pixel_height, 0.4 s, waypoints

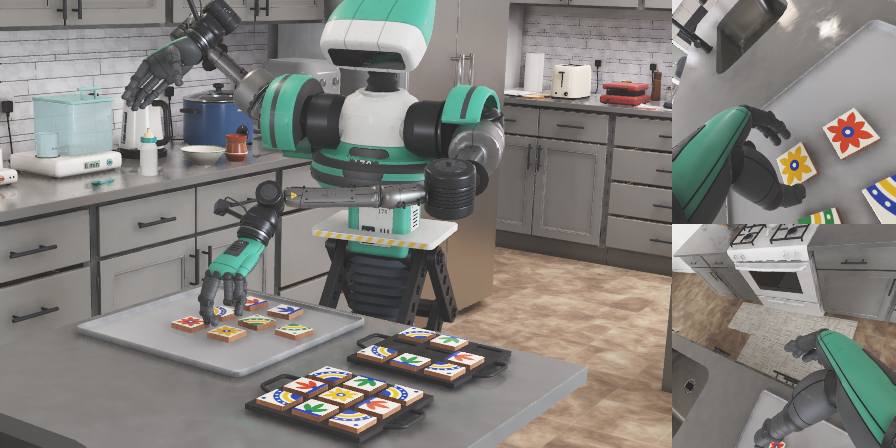R -344 212 2123, -10 59 -80, -89 31 34, 96, tips 15 -12 123, 21 106 124, 4 106 125, -13 107 122, -28 104 102. L -182 585 1893, 0 100 -1, 58 1 81, 58, tips 15 -10 125, 24 -83 126, 7 -83 125, -10 -40 66, -22 -39 59. Base. Camera 632, 1 21 98, 100 -3 0

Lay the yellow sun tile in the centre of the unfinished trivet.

R152088420 L225319037500495500501t500499500i500500500m500501500r500500500l500500500 B500500500
